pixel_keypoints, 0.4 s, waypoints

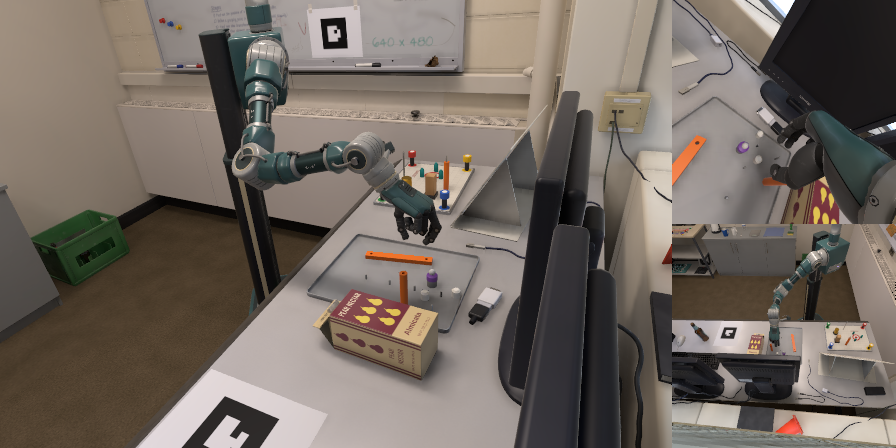R 179 26 975, 11 87 49, 90 12 -41, 33, tips 15 23 124, 23 71 126, 6 71 125, -10 40 66, -21 39 59. Base. Camera 1420, -10 -87 -49

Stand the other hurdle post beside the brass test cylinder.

R564484474552551479578560471t500500500i500500500m500500500r500500500l500500500 B500500500
